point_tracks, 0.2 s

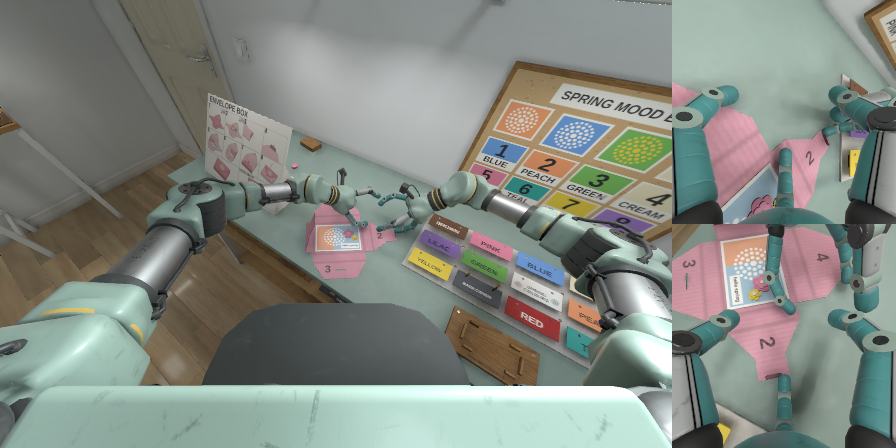R 166 -12 723, -70 33 63, 49 -41 77, 105, tips 0 -60 147, 52 30 147, -53 31 146. L 99 -60 780, 72 16 68, 63 -56 -54, 103, tips 0 60 147, 52 -30 146, -51 -27 147. Base. Head 0 52. Camera 620, 0 -61 -79
0: (421.4, 205.0, 0.648)
1: (379.7, 227.6, 0.675)
2: (392.1, 212.0, 0.771)
3: (0.000, -0.060, 0.147)
4: (0.052, 0.030, 0.147)
5: (-0.053, 0.031, 0.146)
10: (339.2, 197.7, 0.699)
11: (376.3, 194.7, 0.747)
12: (351.6, 216.0, 0.813)
13: (0.000, 0.060, 0.147)
14: (0.052, -0.030, 0.146)
15: (-0.051, -0.027, 0.147)
base: (0.000, 0.000, 0.000)
head: (0.000, 0.907)

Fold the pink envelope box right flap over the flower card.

0: (420.9, 205.0, 0.647)
1: (379.1, 227.4, 0.674)
2: (391.3, 212.0, 0.770)
5: (-0.053, 0.031, 0.147)
10: (339.6, 198.9, 0.702)
11: (377.2, 195.2, 0.749)
12: (351.5, 217.1, 0.818)
14: (0.053, -0.031, 0.146)
15: (-0.054, -0.036, 0.147)
head: (-0.002, 0.906)
